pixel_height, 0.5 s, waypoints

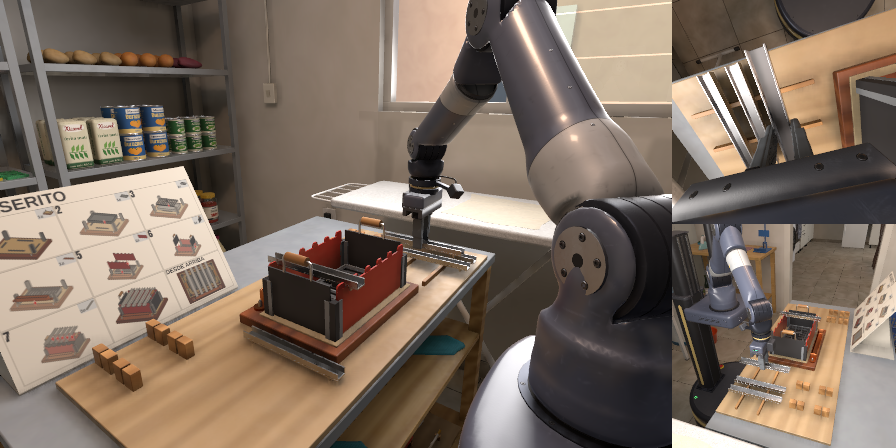R 192 338 887, -1 100 1, -58 0 -81, 22. Base. Camera 427, 0 31 95, 100 1 0

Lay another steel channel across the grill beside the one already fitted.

R411207179499500500478 B500500500
